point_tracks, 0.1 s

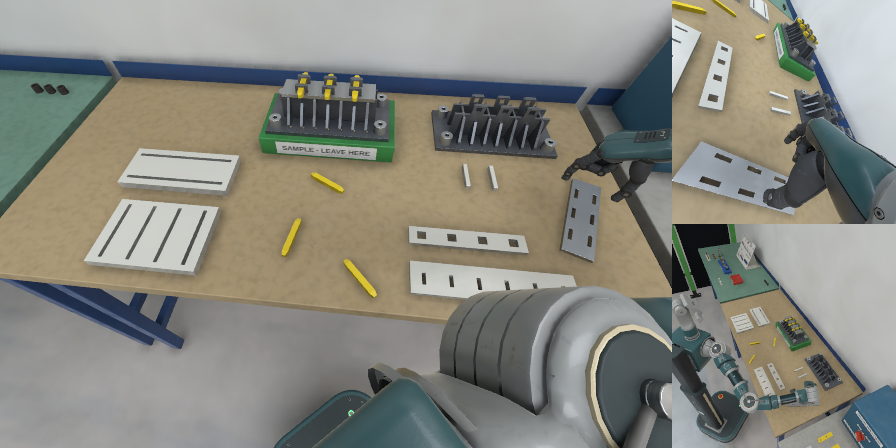R 503 -76 609, 3 55 84, -80 -50 35, 51, tips 15 2 124, 15 92 125, 6 44 74, -10 41 66, -21 39 60. Base. Head -35 56. Camera 542, 0 -56 -83
0: (640.3, 136.3, 0.508)
1: (611.5, 192.5, 0.597)
2: (572.2, 176.0, 0.621)
3: (0.015, 0.002, 0.124)
4: (0.015, 0.092, 0.125)
5: (0.006, 0.044, 0.074)
6: (-0.010, 0.041, 0.066)
7: (-0.021, 0.039, 0.060)
base: (0.000, 0.000, 0.000)
head: (-0.610, 0.977)

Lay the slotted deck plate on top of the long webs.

0: (644.4, 156.5, 0.513)
1: (614.3, 207.4, 0.603)
2: (577.8, 194.6, 0.623)
3: (0.015, 0.007, 0.120)
4: (0.015, 0.086, 0.120)
5: (0.006, 0.044, 0.075)
7: (-0.021, 0.040, 0.060)
